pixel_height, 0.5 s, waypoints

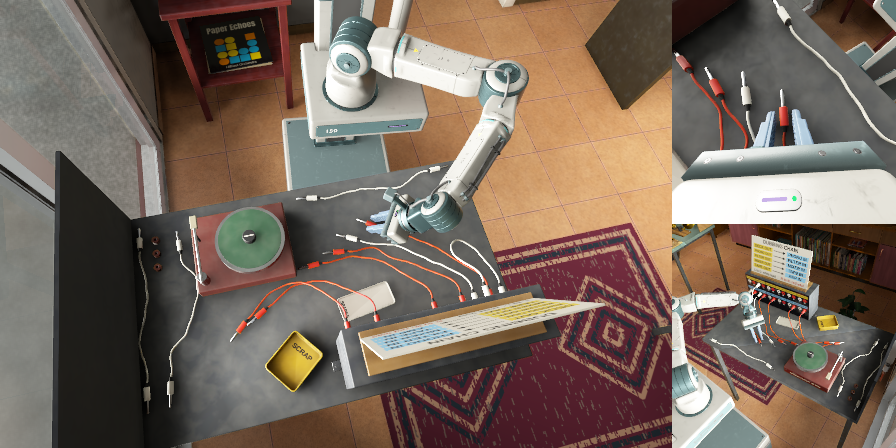R 149 1005 412, -53 82 20, 35 0 94, 23. Camera 1020, 5 93 38, 100 -5 0

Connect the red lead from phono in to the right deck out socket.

R373223012500500500477
